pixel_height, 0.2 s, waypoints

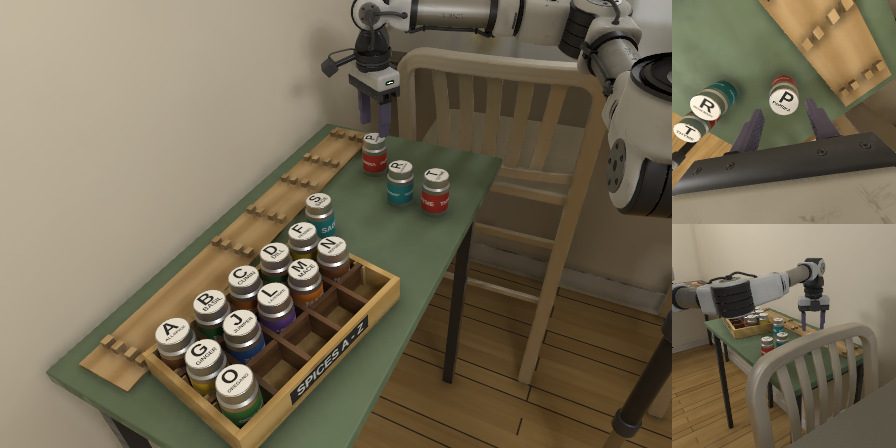R 46 474 912, 1 100 1, -48 -1 88, 58. Base. Camera 585, -4 62 78, 100 7 0

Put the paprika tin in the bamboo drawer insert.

R374124110500500500500 B500500500
